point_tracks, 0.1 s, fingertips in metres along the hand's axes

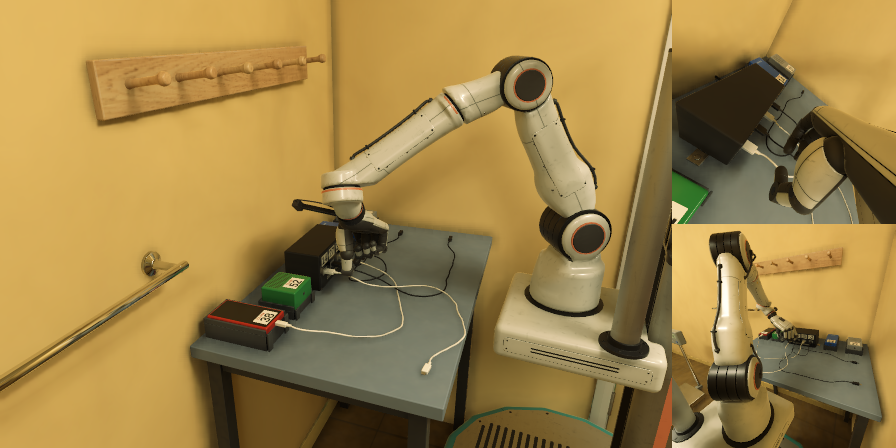R 47 117 1257, 2 93 36, 37 -34 86, 13, tips 24 42 155, 24 91 156, 9 62 105, -14 57 93, -30 56 84. Base. Camera 620, -2 -93 -36
0: (353.3, 225.0, 1.214)
1: (351.3, 271.9, 1.243)
2: (355.8, 266.4, 1.271)
3 thumb: (0.024, 0.042, 0.155)
4 index: (0.024, 0.091, 0.156)
5 middle: (0.009, 0.062, 0.105)
6 ring: (-0.014, 0.057, 0.093)
7 little: (-0.030, 0.056, 0.084)
base: (0.000, 0.000, 0.000)

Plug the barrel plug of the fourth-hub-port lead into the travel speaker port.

0: (352.8, 225.1, 1.214)
1: (351.2, 272.0, 1.243)
2: (355.7, 266.5, 1.271)
3 thumb: (0.025, 0.042, 0.155)
5 middle: (0.008, 0.062, 0.105)
